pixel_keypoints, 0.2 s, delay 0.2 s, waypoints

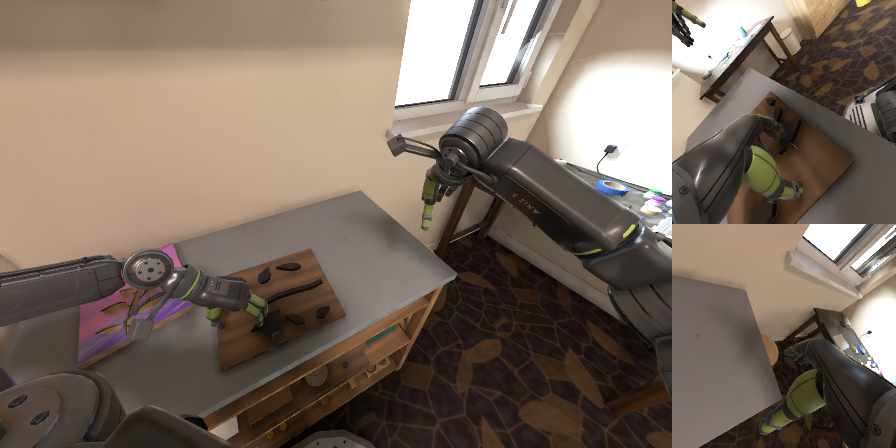R 209 -33 518, 0 77 64, 33 -60 73, 96, tips 15 -12 123, 21 106 124, 4 106 125, -13 107 122, -28 104 102. L -219 224 514, 1 78 63, -98 12 -13, 71, tips 15 -4 124, 23 -89 125, 6 -90 125, -10 -40 66, -21 -39 60. Base. Camera 550, 0 -77 -64

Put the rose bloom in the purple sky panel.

R604404502588500502590458502 L397598499395643514430645486t500499500i500501500m500500500r500500500l500500499 B500500500
